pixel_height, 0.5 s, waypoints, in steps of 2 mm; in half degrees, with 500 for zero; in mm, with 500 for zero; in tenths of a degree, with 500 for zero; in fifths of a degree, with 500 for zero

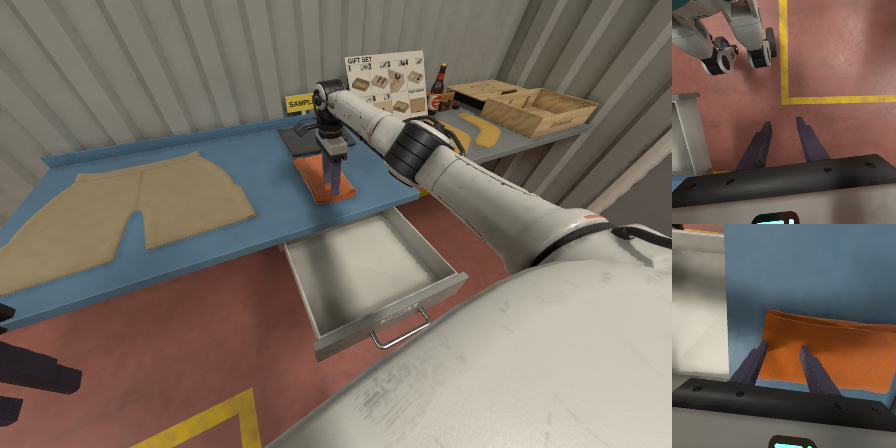R -15 428 588, 0 100 -1, -36 1 93, 60. L -354 334 41, 0 100 0, -86 0 -52, 45. Base. Head -32 46. Camera 1281, 0 72 70, 100 0 0

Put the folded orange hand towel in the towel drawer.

R330187421500500500500 L036395474501500500500 E500500
